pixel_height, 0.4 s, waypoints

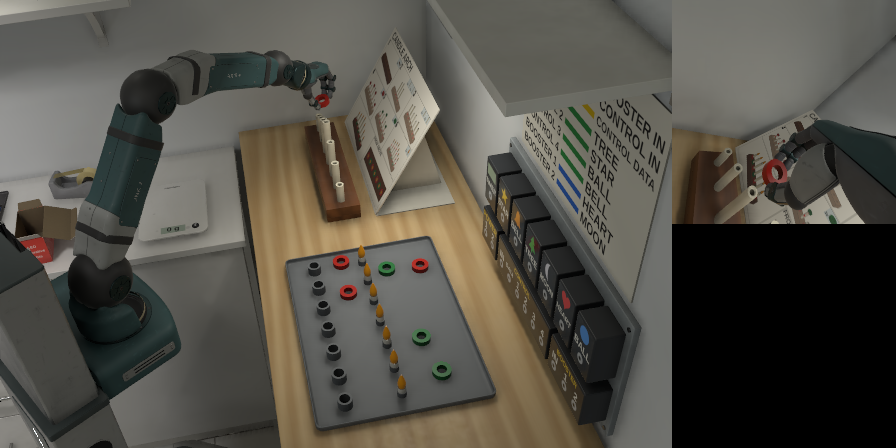R -103 935 1602, 16 96 23, 55 -28 79, 28, tips 15 25 124, 24 68 125, 7 67 125. Base. Camera 1131, -5 64 77, 100 7 0

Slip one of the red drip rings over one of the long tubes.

R321105176500501501485t500507499i499496499m500498499 B500500500
